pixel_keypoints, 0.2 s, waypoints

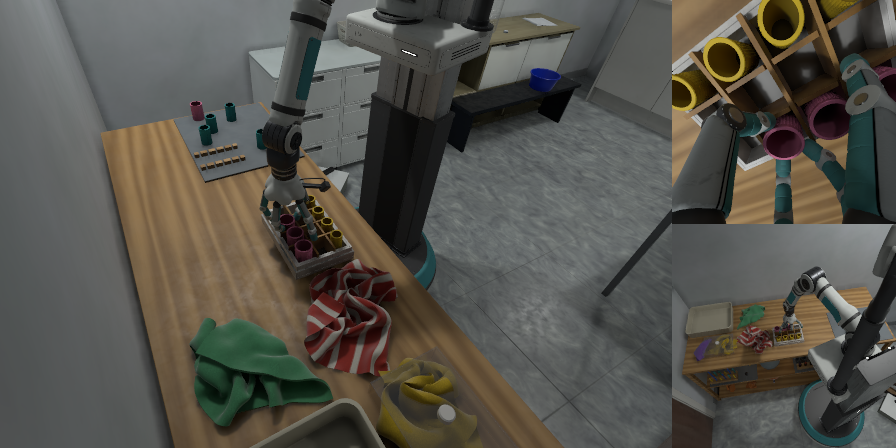R -130 -11 1028, -5 73 68, -82 36 -44, 40, tips 0 -28 146, 89 -29 145, 16 23 146, -17 23 146, -89 -29 145. Base. Camera 769, 5 -73 -68

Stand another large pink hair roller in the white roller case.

R448438500462485502439499499t500497500i502499499m502502500r498503500l498499499 B500500500
